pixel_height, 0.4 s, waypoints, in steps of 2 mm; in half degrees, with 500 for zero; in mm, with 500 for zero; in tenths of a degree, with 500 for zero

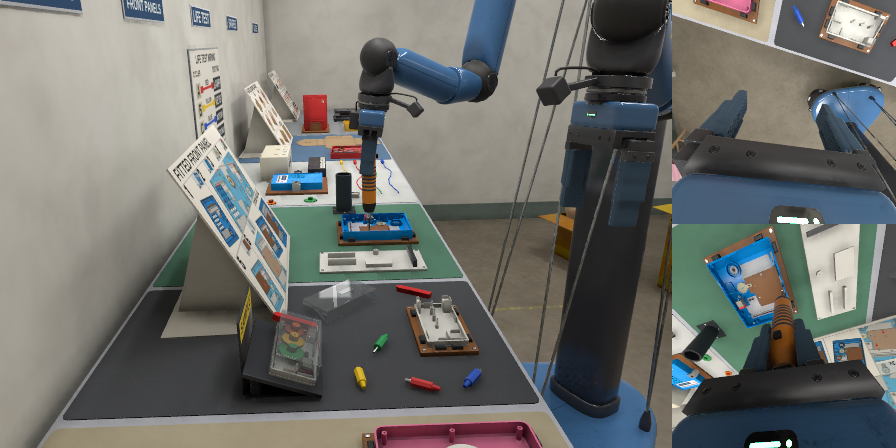R 61 254 1112, -10 99 2, -12 1 -99, 29. L 311 195 618, -8 99 -9, -12 8 99, 94. Base. Camera 1227, -1 32 95, 100 2 0

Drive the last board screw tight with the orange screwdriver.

R366164488500500500472 L594206515500500500500 B500500500
